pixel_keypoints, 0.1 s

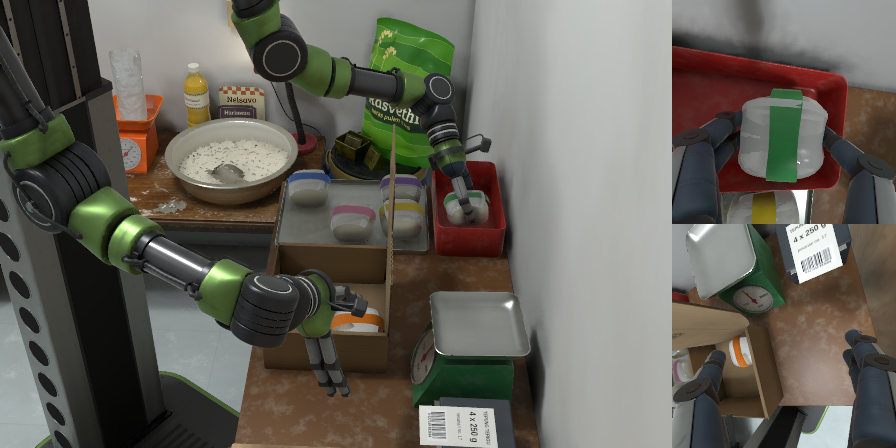R 15 177 1291, 41 56 72, -21 82 -53, 126, tips 0 -75 146, 12 74 147, -12 74 147. L 269 -37 1763, 37 83 43, -5 47 -88, 65, tips 0 41 145, 12 -41 147, -12 -41 147. Base. Camera 1098, 0 -80 -60

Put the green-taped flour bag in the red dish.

R475615500519611500499742500i500500500m500500500 L612415510631501514628478506t500491499i500508500m500507499 B500500500
